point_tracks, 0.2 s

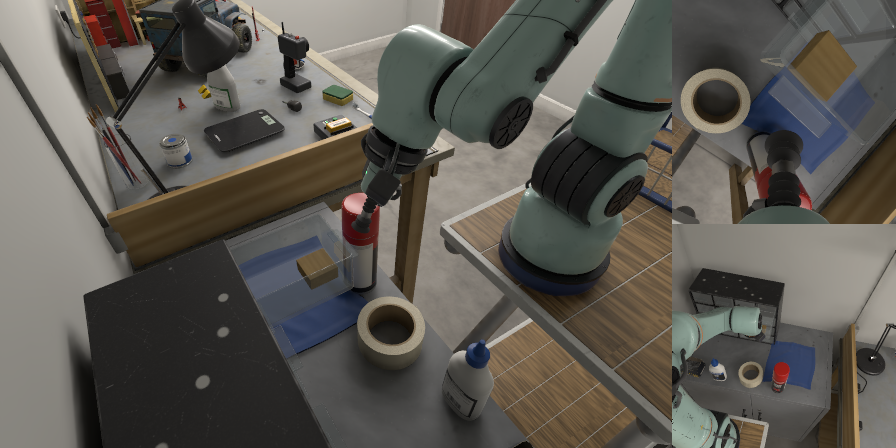R 31 4 525, -31 79 53, -95 -25 -18, 40. Camera 647, -5 -72 -69
0: (395.8, 142.4, 0.461)
1: (381.5, 232.1, 0.530)
2: (337.2, 220.5, 0.519)

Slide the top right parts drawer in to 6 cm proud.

0: (395.1, 154.2, 0.470)
1: (378.3, 241.2, 0.538)
2: (335.2, 229.0, 0.527)
